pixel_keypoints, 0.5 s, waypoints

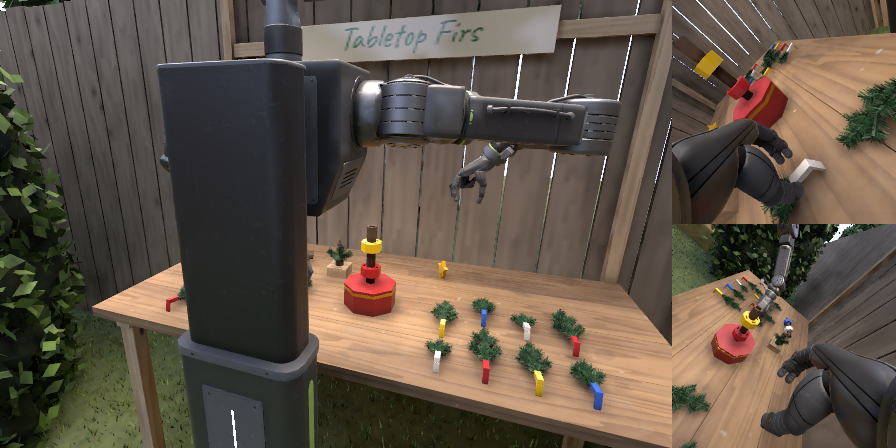R 358 -70 998, 0 96 28, -86 -14 48, 45, tips 13 10 105, 20 68 106, 6 69 105, -8 34 55, -18 33 50. L -118 170 1134, 1 95 30, -94 -9 33, 30, tips 13 -18 105, 20 -60 106, 5 -61 105, -8 -34 56, -17 -33 50. Base. Camera 541, 0 -96 -29

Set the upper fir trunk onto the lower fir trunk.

R634394500644462498615458502t500500500i500500500r500500500l500500500 L460537505457589503466591508t500492500i500511500m500509500r500500500l500500500 B500500500
